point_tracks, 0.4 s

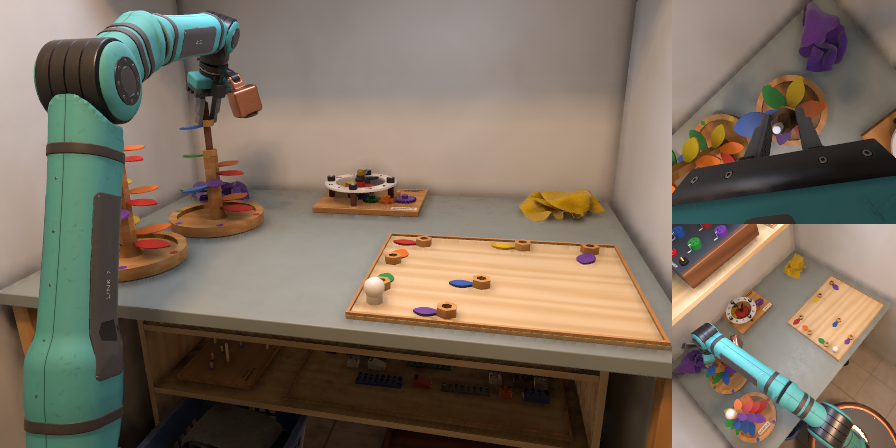R -333 -272 1410, -26 79 56, 70 -25 67, 32. Base. Camera 456, -4 -95 -31
0: (211.3, 73.1, 1.342)
1: (196.4, 118.3, 1.393)
2: (213.9, 115.9, 1.427)
base: (0.000, 0.000, 0.000)

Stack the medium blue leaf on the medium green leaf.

0: (216.9, 99.8, 1.354)
1: (199.9, 141.0, 1.411)
2: (216.3, 138.1, 1.444)
